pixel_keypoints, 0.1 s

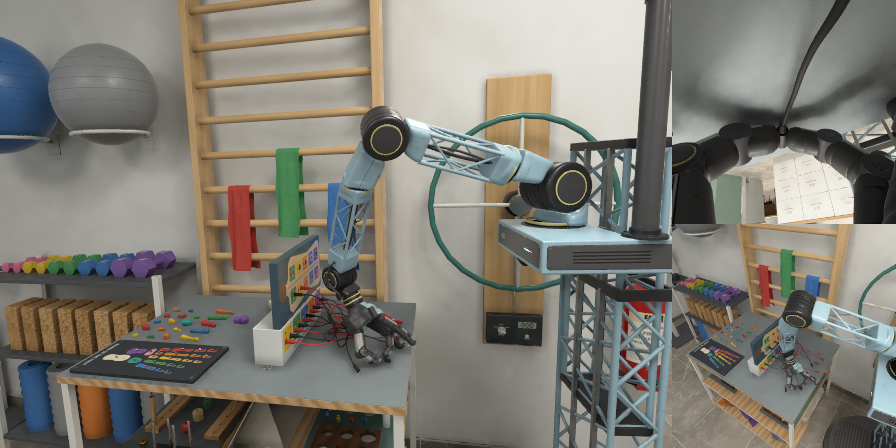R 143 397 1248, 48 86 -17, 72 -28 64, 4, tips 0 -16 158, 30 101 173, 0 11 161, -30 101 174. Camera 1394, -4 -99 -15

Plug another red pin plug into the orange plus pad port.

R529645505544704500551696504t500498500i500497502m500501500r500500500
